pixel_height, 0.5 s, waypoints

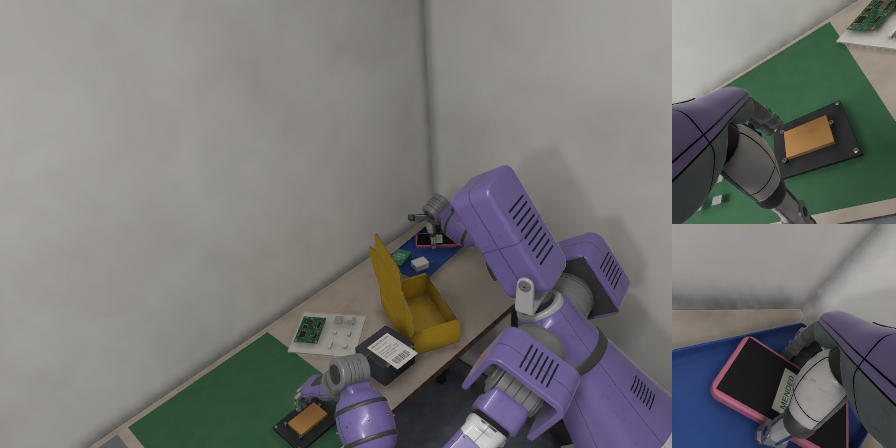R 174 1273 1784, 0 100 1, 11 -1 99, 75, tips 15 2 124, 21 92 126, 4 92 125, -13 91 121. L -177 1176 1002, 0 100 0, 82 0 -57, 96, tips 15 12 123, 21 -106 124, 4 -106 125, -13 -107 122. Base. Camera 1291, -7 55 83, 99 13 0

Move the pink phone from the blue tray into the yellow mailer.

R433239012502501499481t503549490i499471497m501484499r500492500 L325409114500500500500 B500500500
